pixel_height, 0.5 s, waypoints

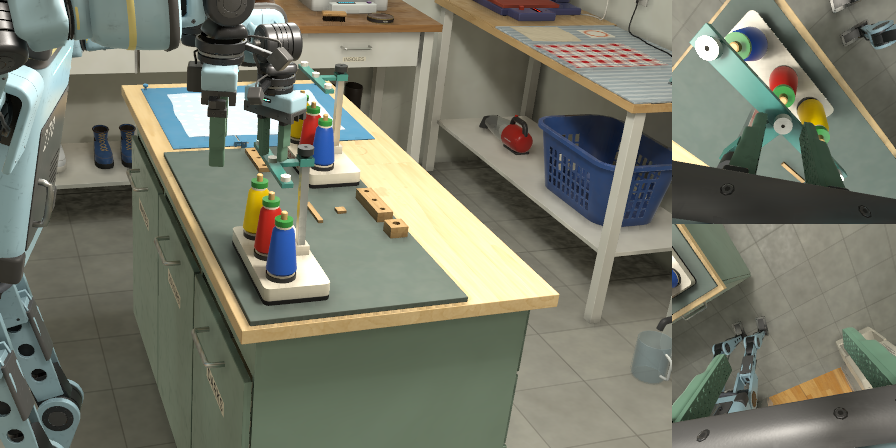R -129 504 1323, 0 100 0, 7 0 -100, 110. L -66 671 1732, 1 100 1, -81 0 58, 33. Base. Camera 936, 3 42 91, 100 -8 0

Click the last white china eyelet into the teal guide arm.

R217141432 L248110335500501500537 B500500500
